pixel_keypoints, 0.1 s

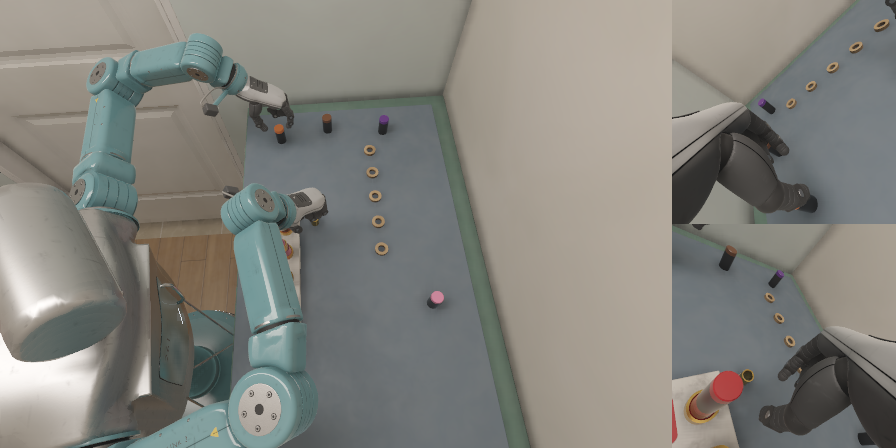R -59 -6 784, 3 44 90, 78 -57 26, 22, tips 15 21 124, 16 73 126, 7 44 74. L -143 -237 879, 5 43 90, -99 14 -1, 26, tips 15 -18 124, 15 -76 126, 6 -44 75. Base. Camera 799, -3 -44 -90

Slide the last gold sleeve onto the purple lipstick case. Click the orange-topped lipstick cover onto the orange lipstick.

R471440556469491549483473549t500500500m500500500 L430288541432346536448344536t500500500i500500500m500500500 B500500500
